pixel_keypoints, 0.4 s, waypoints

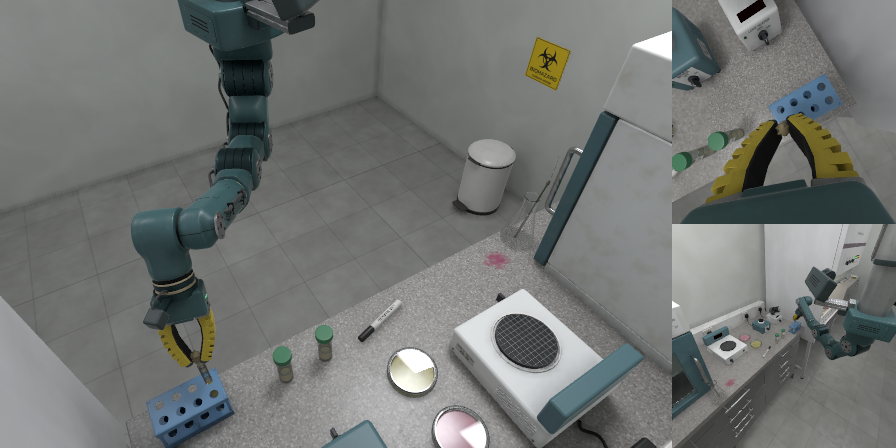R -238 229 738, 13 93 34, -96 20 -18, 11. Base. Camera 1739, -2 -71 -70

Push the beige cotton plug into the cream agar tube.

R345613511370700510355705511 B500500500
